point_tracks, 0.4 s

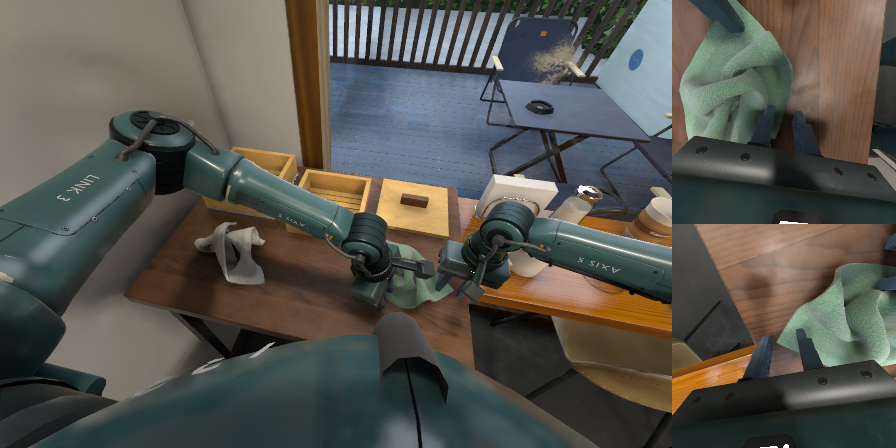R 243 136 576, -9 64 77, -95 -28 12, 34. L 99 148 562, 27 61 74, -49 75 -44, 27. Base. Head 11 49. Camera 536, 0 -66 -75
0: (477.4, 256.5, 0.484)
1: (462.3, 291.1, 0.573)
2: (436.7, 283.2, 0.579)
10: (373.6, 265.7, 0.472)
11: (378.4, 304.3, 0.552)
12: (387.6, 284.7, 0.572)
base: (0.000, 0.000, 0.000)
head: (0.199, 0.849)

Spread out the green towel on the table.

0: (476.8, 257.2, 0.487)
1: (458.4, 290.7, 0.576)
2: (438.7, 284.5, 0.581)
10: (373.8, 266.3, 0.475)
11: (379.3, 302.4, 0.557)
12: (386.7, 286.7, 0.573)
head: (0.201, 0.848)
